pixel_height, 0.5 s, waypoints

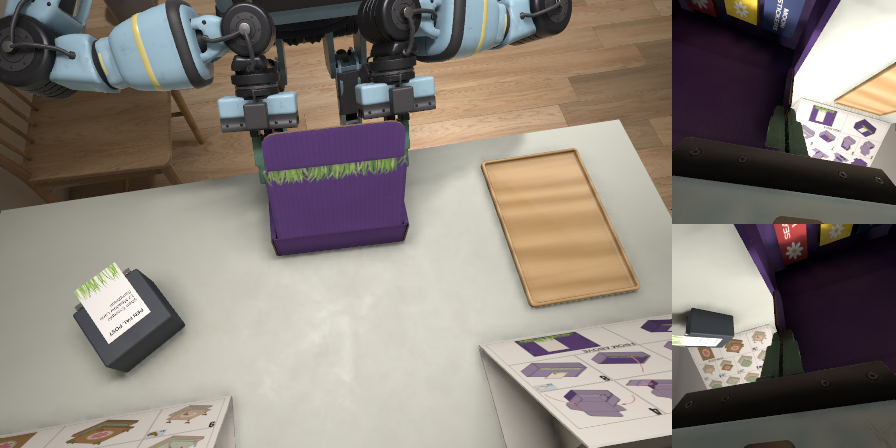R -117 607 369, 6 72 -69, 100 -2 6, 2. L 92 609 396, 11 71 -69, 98 4 20, 2. Base. Camera 784, -1 91 42, 100 2 0

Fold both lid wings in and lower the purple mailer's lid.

R269168126440502490498 L391153126440498494498 B500500500
